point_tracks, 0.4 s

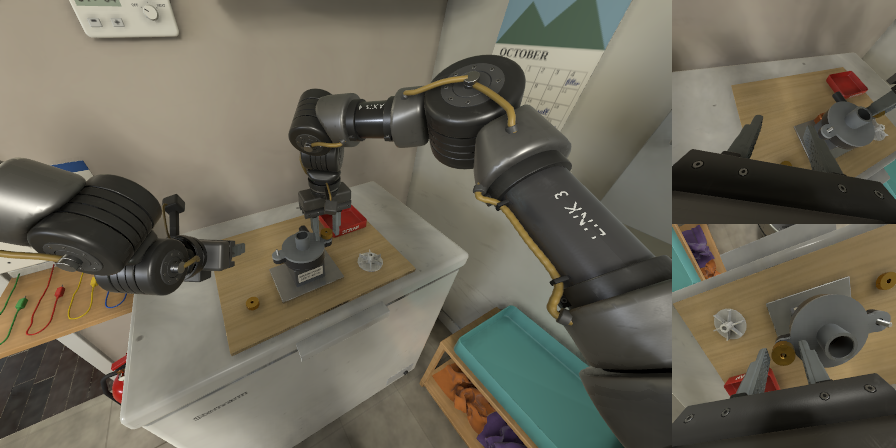R -24 20 630, 0 78 62, -92 25 -31, 41. L -233 50 530, 4 -1 100, 100 3 -4, 58. Base. Camera 549, 0 -78 -62
0: (323.7, 189.5, 0.556)
1: (336.5, 228.0, 0.640)
2: (313.7, 234.4, 0.621)
10: (187.8, 254.8, 0.410)
11: (241.8, 247.6, 0.528)
12: (205.4, 246.2, 0.532)
base: (0.000, 0.000, 0.000)

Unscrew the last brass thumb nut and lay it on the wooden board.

0: (323.9, 189.6, 0.556)
1: (329.4, 231.0, 0.631)
2: (321.4, 231.4, 0.630)
10: (187.9, 254.8, 0.410)
11: (241.9, 247.7, 0.529)
12: (205.4, 246.3, 0.532)
